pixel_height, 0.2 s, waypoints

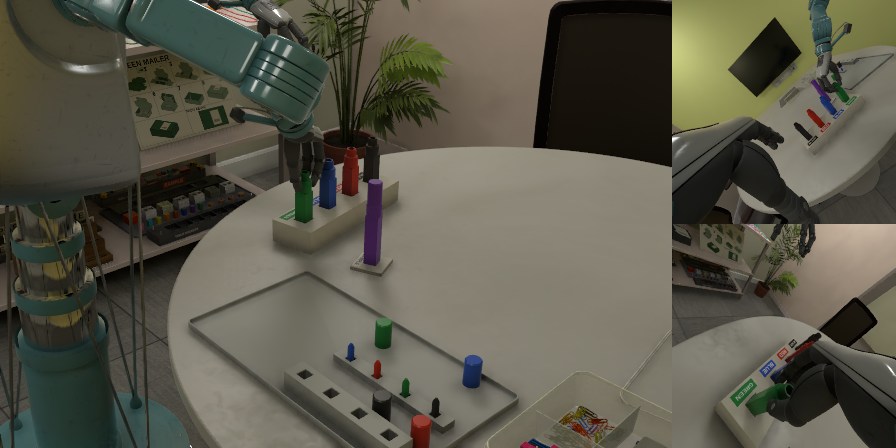R -47 624 1412, 0 100 -1, 44 1 90, 20, tips 15 28 124, 21 64 125, 4 63 125. L -105 513 1802, 19 97 -18, -72 26 64, 96, tips 15 12 123, 21 -106 124, 4 -106 125. Base. Camera 747, 1 45 89, 100 -2 0

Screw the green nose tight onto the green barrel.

R303180123501550499485t501513496i499492498m500494498 B500500500
